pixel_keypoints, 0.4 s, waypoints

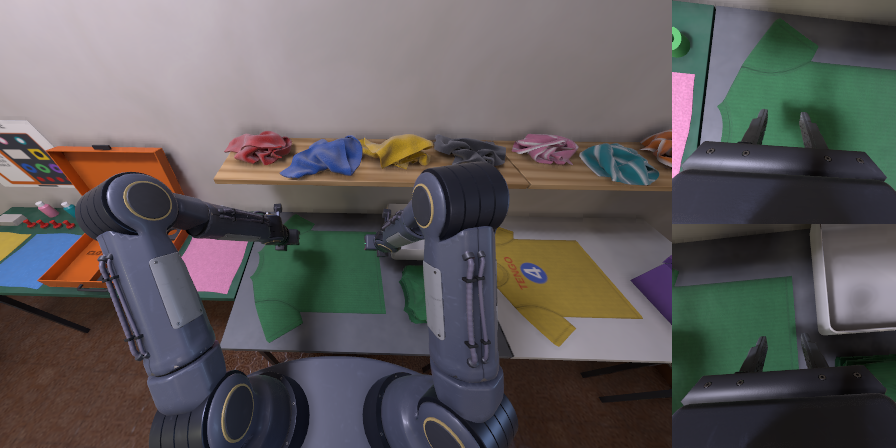R 150 83 820, 1 22 98, 100 2 -1, 48. L -177 65 836, 2 22 98, 100 2 -2, 46. Base. Head 0 48. Camera 774, 0 -67 -74

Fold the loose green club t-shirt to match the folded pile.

R546524510532530509547530509 L445514512462522511444521511 B500500500 E501500
